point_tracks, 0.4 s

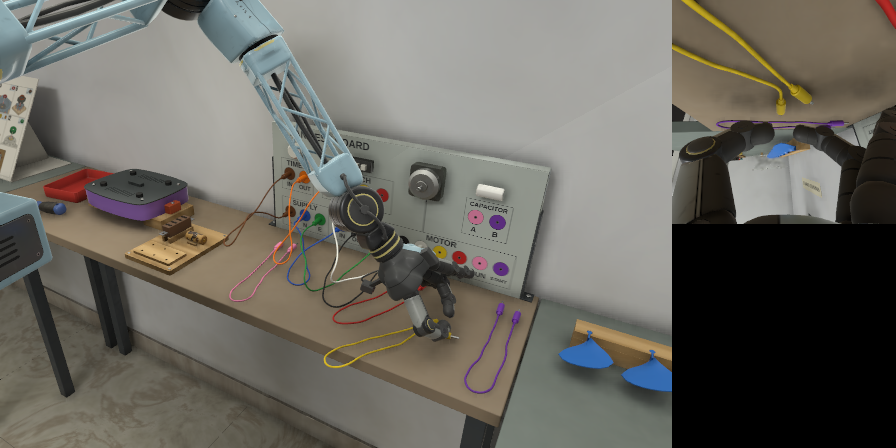R 210 182 896, 64 75 20, 36 -51 78, 22, tips 0 -24 158, 30 123 158, 0 22 160, -30 123 159. Camera 601, 2 -89 -45
0: (408.7, 273.9, 0.872)
1: (445.5, 328.2, 0.880)
2: (449.6, 313.1, 0.912)
3: (0.000, -0.024, 0.158)
4: (0.030, 0.123, 0.158)
5: (0.000, 0.022, 0.160)
6: (-0.030, 0.123, 0.159)

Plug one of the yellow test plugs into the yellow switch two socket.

0: (411.1, 283.0, 0.878)
1: (447.4, 337.1, 0.885)
2: (451.4, 321.7, 0.918)
3: (0.000, -0.024, 0.157)
4: (0.030, 0.125, 0.157)
5: (0.000, 0.022, 0.161)
6: (-0.030, 0.125, 0.157)
